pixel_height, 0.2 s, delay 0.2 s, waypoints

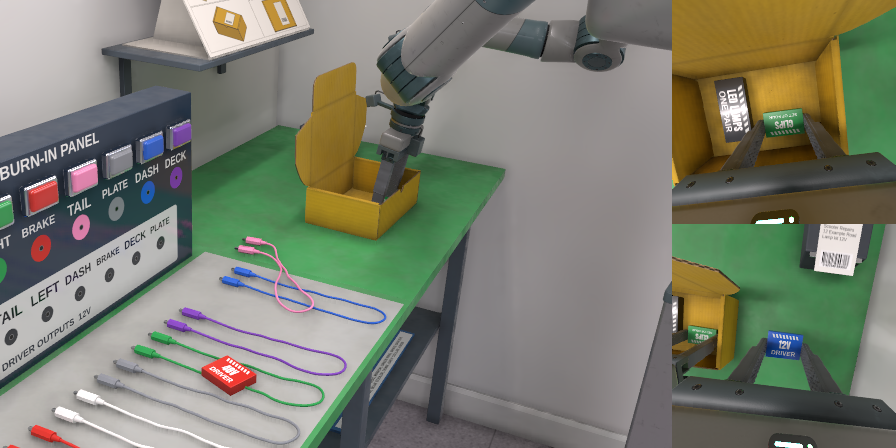R 205 512 1712, -12 99 6, 42 0 91, 61. L 141 607 1517, -16 98 7, 42 0 91, 69. Base. Camera 629, 3 40 91, 100 -7 0

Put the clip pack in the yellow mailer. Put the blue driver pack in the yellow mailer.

R409131117500500500497 L382199021500500500498 B500499500
